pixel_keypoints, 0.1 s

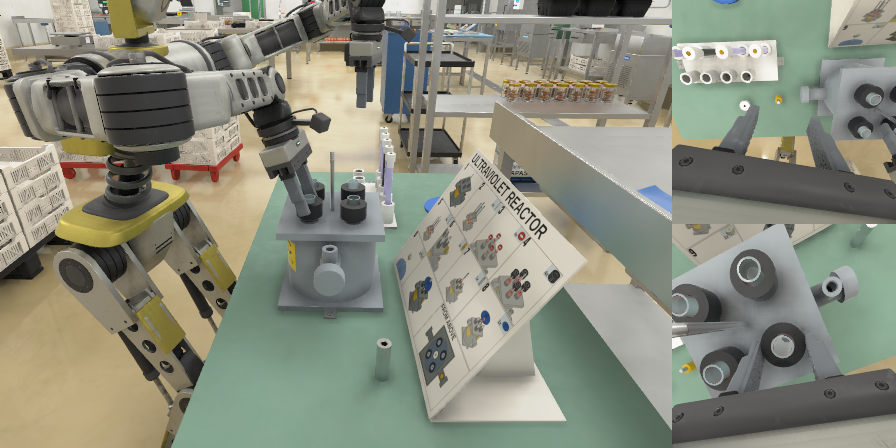R -52 -39 790, 33 87 36, -22 44 -87, 47. L 64 -274 959, 0 89 45, -28 43 -86, 58. Base. Camera 523, 1 -89 -45

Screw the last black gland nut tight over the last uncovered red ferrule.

R445380475466455506475481490 L530225500
